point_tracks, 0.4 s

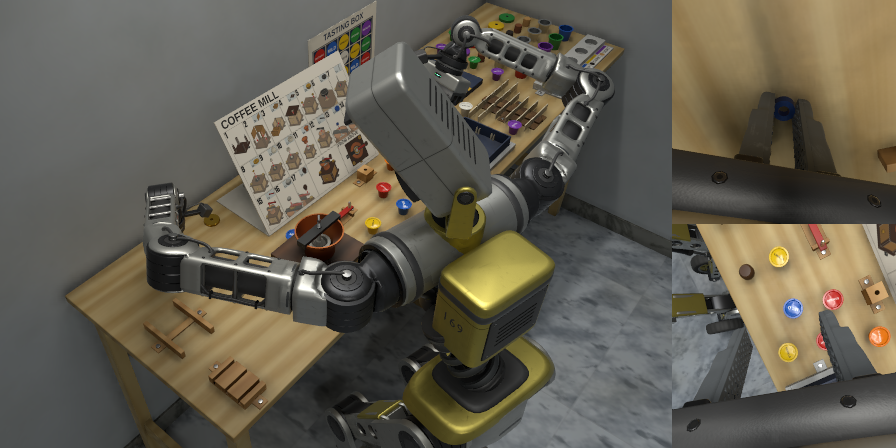R 199 -234 1490, -36 83 43, -59 -56 58, 57. L -357 96 1513, 0 71 70, 35 66 -66, 16. Base. Camera 1140, 0 -71 -70
0: (446.6, 69.5, 1.438)
1: (435.0, 127.1, 1.467)
2: (412.2, 111.1, 1.512)
10: (169.3, 228.0, 1.429)
11: (180.0, 270.8, 1.501)
12: (176.9, 259.5, 1.525)
base: (0.000, 0.000, 0.000)

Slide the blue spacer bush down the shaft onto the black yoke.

0: (446.6, 69.5, 1.438)
1: (435.0, 127.1, 1.468)
2: (412.2, 111.1, 1.512)
10: (170.7, 222.3, 1.415)
11: (181.2, 265.2, 1.489)
12: (178.3, 254.9, 1.511)
